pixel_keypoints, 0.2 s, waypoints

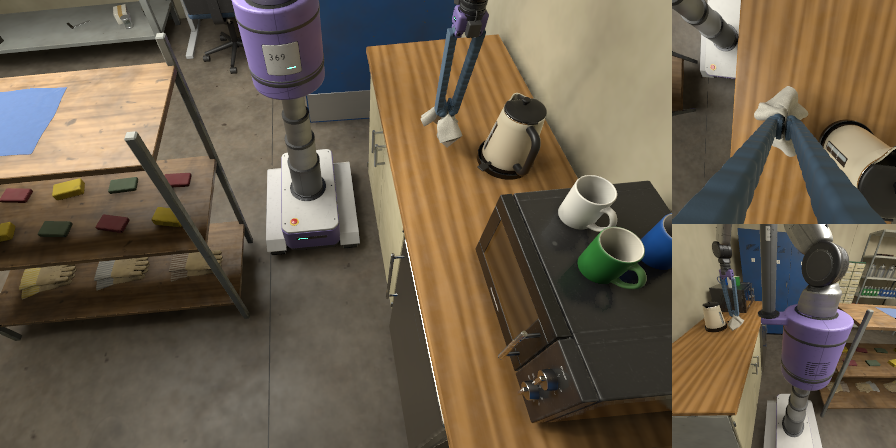R 348 -366 1254, 2 55 83, 100 -7 2, 3. Camera 1933, -5 -56 -83

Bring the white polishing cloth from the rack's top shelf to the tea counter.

R625287522612335520622334520
